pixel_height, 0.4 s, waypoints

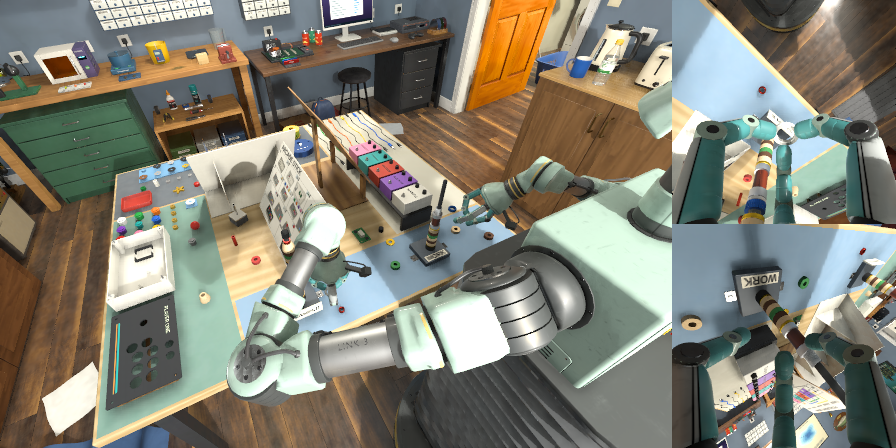R 343 671 706, -68 71 17, -72 -69 0, 49, tips 0 -50 147, 31 18 147, 10 -6 121. L -50 674 449, 0 100 0, 17 0 -99, 23, tips 0 21 132, 16 -9 133, -17 -10 132. Base. Camera 857, -4 70 71, 100 5 0

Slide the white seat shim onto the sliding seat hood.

R458217173535488512504t500501500i500500500m507495488 L359258235500500500485t500495498i494502497m507504495 B500500500
